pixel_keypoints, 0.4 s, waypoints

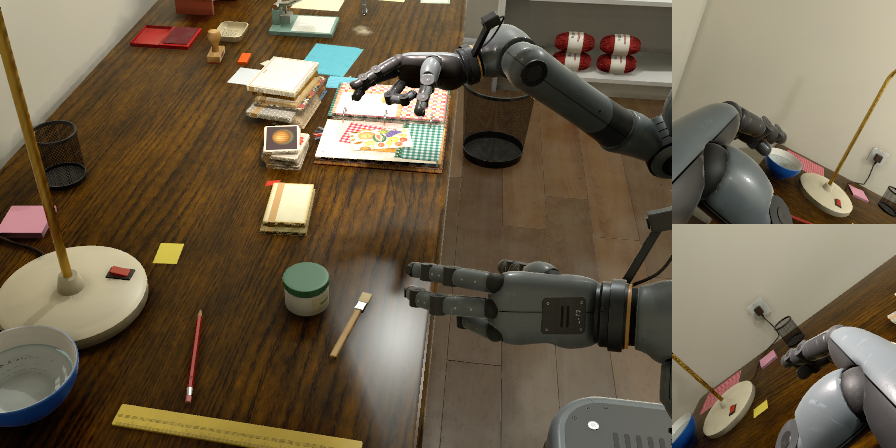R 83 -197 1269, -58 68 -44, -79 -35 50, 96, tips 17 -13 122, 29 106 123, 6 107 125, -13 40 67. L 129 52 813, -53 -15 84, 85 -9 52, 96, tips 17 13 122, 29 -106 123, 6 -107 125, -13 -40 67. Camera 1544, -1 -80 -59

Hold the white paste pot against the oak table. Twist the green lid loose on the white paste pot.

R589352432557453446510404463t500500500i500500500m500500500r500500500 L594540646596565624504551662t500500500r500500500
